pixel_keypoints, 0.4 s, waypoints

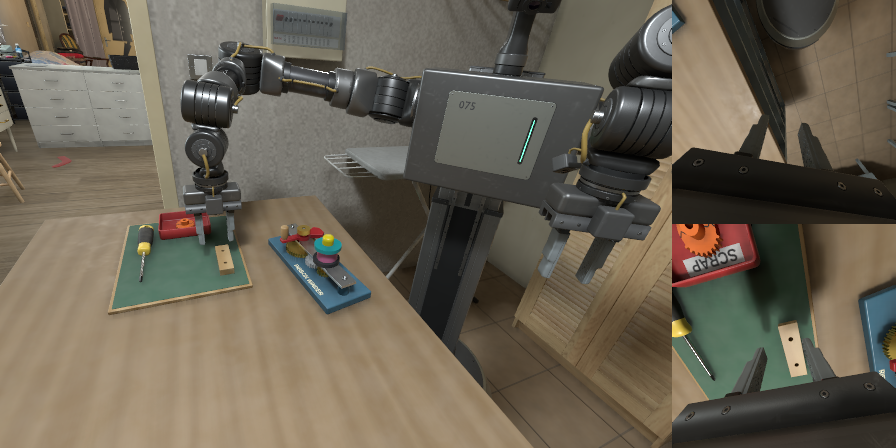R -270 28 749, -9 88 47, 92 -11 38, 50. L 331 67 477, -8 88 47, 98 15 -11, 42. Base. Camera 462, 8 -88 -47

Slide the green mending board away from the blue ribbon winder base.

R381447503369523504401516503 L765454500749573500704562500 B500500500
